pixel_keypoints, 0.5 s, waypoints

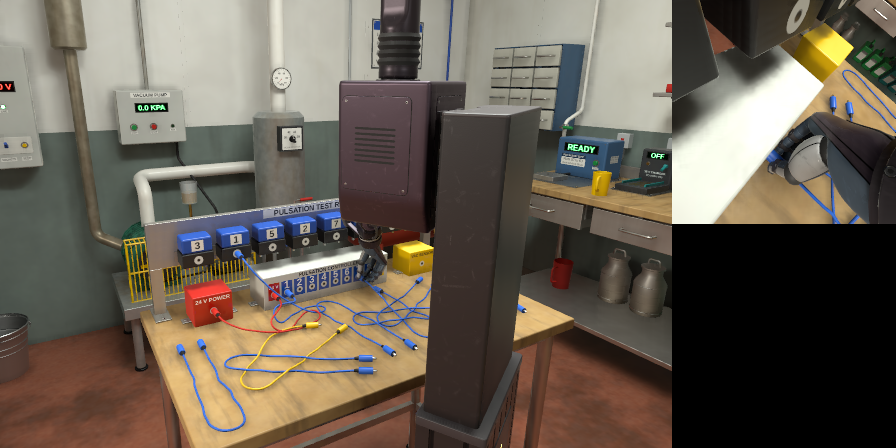R 79 153 1412, -40 90 17, 72 20 66, 7, tips 15 27 105, 18 48 106, 5 47 106, -10 41 102, -24 41 92. Base. Camera 1414, 0 -96 -28

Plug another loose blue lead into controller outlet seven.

R543522500519575492533579507t497485500i500517499m499519499r500524500l500524500
